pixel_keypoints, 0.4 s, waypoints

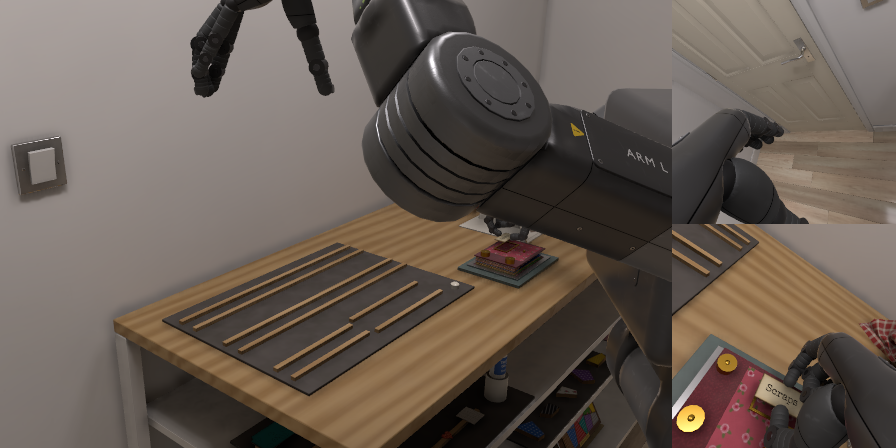R 385 36 1593, -9 96 26, -76 -24 61, 10, tips 18 29 106, 18 65 108, 7 44 65, -10 42 58, -22 41 52. L -70 -143 710, 0 94 35, 100 3 -8, 96, tips 15 12 123, 21 -106 124, 4 -106 125, -13 -107 122, -28 -104 102. Base. Camera 646, 0 -94 -35

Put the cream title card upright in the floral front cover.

R677455507673533509665530505t500502499i501497499m500500500r500500500l500500500 L427119500 B500500500
